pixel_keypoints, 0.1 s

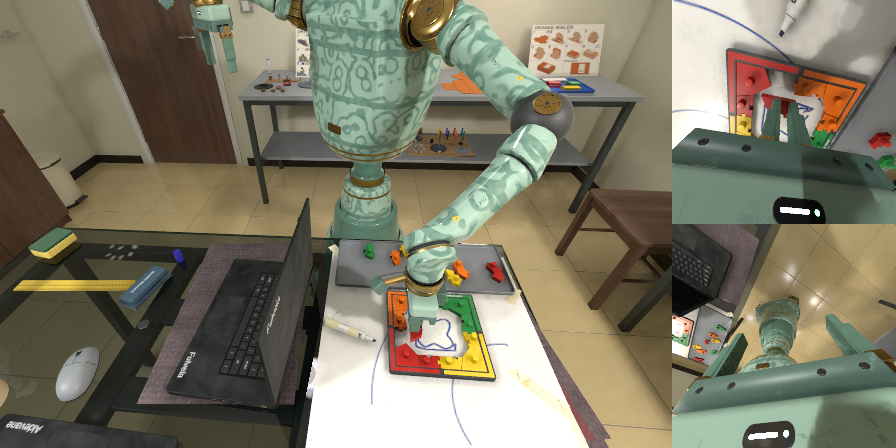R -285 -399 800, 3 78 63, -65 -46 60, 110. L 163 205 673, 3 78 62, 9 -62 78, 11. Base. Camera 1390, -3 -78 -63

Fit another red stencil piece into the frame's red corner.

R372172500 L592597516583645511584659518 B500500500
